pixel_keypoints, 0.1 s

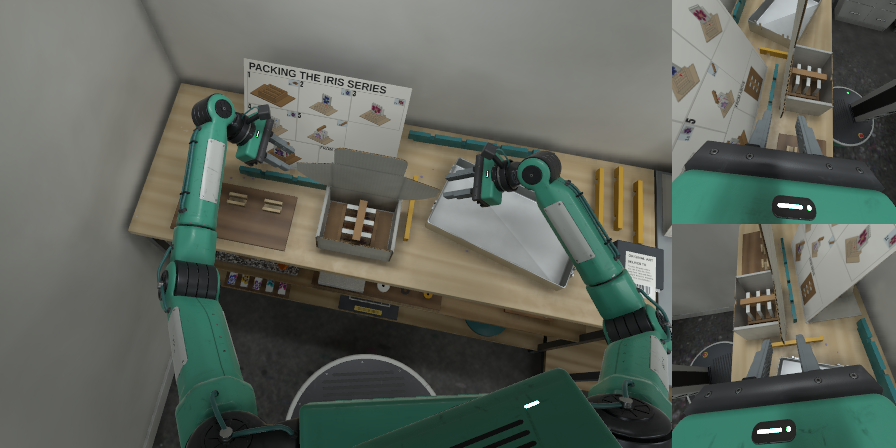R 269 -89 1146, -71 10 70, 18 -93 31, 36. L -118 -157 1164, 68 37 63, -19 92 -33, 36. Base. Camera 1270, 2 -33 -94

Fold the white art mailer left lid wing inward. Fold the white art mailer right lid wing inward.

R652433512604462512607430512 L418371512454422511460391511 B500500500
